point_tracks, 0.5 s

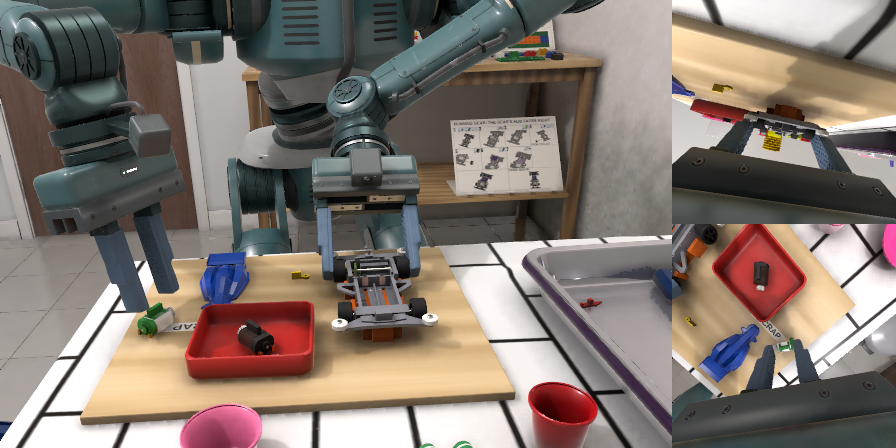R -165 58 504, 22 94 27, -47 34 -81, 27. L 35 40 564, 4 85 -52, 100 -3 2, 74. Base. Camera 283, -3 -93 -37
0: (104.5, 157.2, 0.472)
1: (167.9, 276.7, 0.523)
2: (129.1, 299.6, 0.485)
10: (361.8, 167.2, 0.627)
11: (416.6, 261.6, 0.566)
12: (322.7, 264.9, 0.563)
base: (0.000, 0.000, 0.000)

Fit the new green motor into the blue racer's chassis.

0: (106.5, 170.7, 0.474)
1: (169.5, 288.1, 0.526)
2: (130.8, 311.9, 0.488)
10: (363.1, 178.2, 0.630)
11: (413.0, 275.5, 0.572)
12: (327.9, 278.3, 0.570)
